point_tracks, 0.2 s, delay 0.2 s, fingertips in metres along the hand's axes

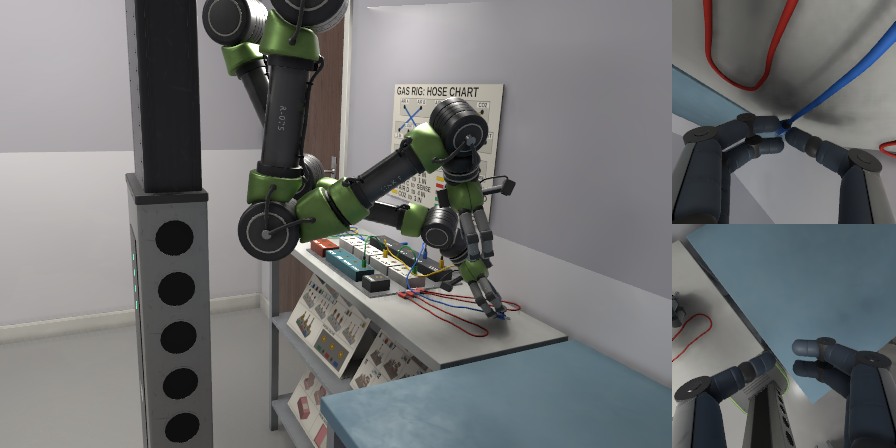R 246 63 901, 21 98 1, -8 3 -100, 16, tips 0 -17 130, 12 16 131, -12 16 130. L 362 199 1141, 44 83 -34, 48 10 87, 2, tips 0 10 130, 12 -13 131, -12 -6 130. Base. Camera 1334, 3 -97 -24
0: (463.0, 191.3, 0.900)
1: (475.2, 258.3, 0.918)
2: (479.2, 260.2, 0.883)
3 thumb: (0.000, -0.017, 0.130)
4 index: (0.012, 0.016, 0.131)
5 middle: (-0.012, 0.016, 0.130)
10: (471.3, 267.0, 1.182)
11: (501.3, 313.9, 1.151)
12: (499.2, 314.4, 1.131)
13 thumb: (0.000, 0.010, 0.130)
14 index: (0.012, -0.013, 0.131)
15 middle: (-0.012, -0.006, 0.130)
base: (0.000, 0.000, 0.000)

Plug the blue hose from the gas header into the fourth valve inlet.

0: (463.1, 191.4, 0.900)
1: (475.3, 258.4, 0.919)
2: (479.3, 260.3, 0.883)
5 middle: (-0.012, 0.015, 0.130)
10: (471.8, 262.9, 1.185)
11: (501.4, 309.7, 1.148)
12: (499.6, 309.6, 1.131)
13 thumb: (0.000, 0.006, 0.127)
14 index: (0.012, -0.007, 0.128)
15 middle: (-0.012, -0.006, 0.129)
